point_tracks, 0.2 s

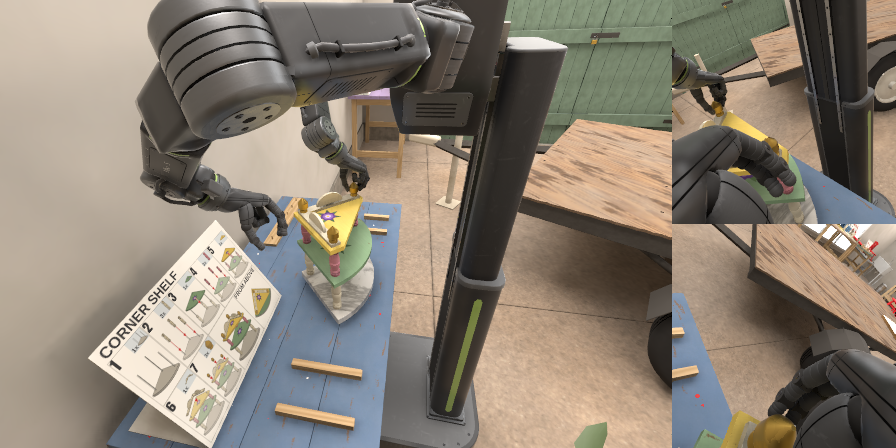R 51 -108 965, 4 83 56, 95 -20 24, 21, tips 13 22 104, 20 56 105, 5 56 105, -8 33 50, -18 34 46. L -122 25 616, 38 88 29, -59 47 -65, 40, tips 13 -13 104, 20 -65 106, 6 -66 105, -8 -34 56, -18 -33 50. Base. Camera 729, -4 -83 -55
0: (352.2, 146.8, 0.898)
1: (345.9, 187.3, 0.960)
2: (359.1, 184.8, 0.970)
3: (0.013, 0.022, 0.104)
4: (0.020, 0.056, 0.105)
5: (0.005, 0.056, 0.105)
6: (-0.008, 0.033, 0.050)
7: (-0.018, 0.034, 0.046)
10: (240.1, 177.5, 0.581)
11: (258.0, 244.6, 0.596)
12: (281.0, 228.7, 0.635)
13: (0.013, -0.013, 0.104)
14: (0.020, -0.065, 0.106)
15: (0.006, -0.066, 0.105)
16: (-0.008, -0.034, 0.056)
17: (-0.018, -0.033, 0.050)
base: (0.000, 0.000, 0.000)

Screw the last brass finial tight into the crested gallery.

0: (352.0, 146.6, 0.897)
1: (348.2, 185.4, 0.968)
2: (356.9, 186.3, 0.961)
3: (0.014, 0.034, 0.101)
4: (0.019, 0.051, 0.104)
5: (0.005, 0.049, 0.103)
7: (-0.018, 0.035, 0.044)
10: (240.2, 177.6, 0.581)
11: (258.0, 244.8, 0.596)
12: (281.1, 228.8, 0.635)
16: (-0.008, -0.034, 0.055)
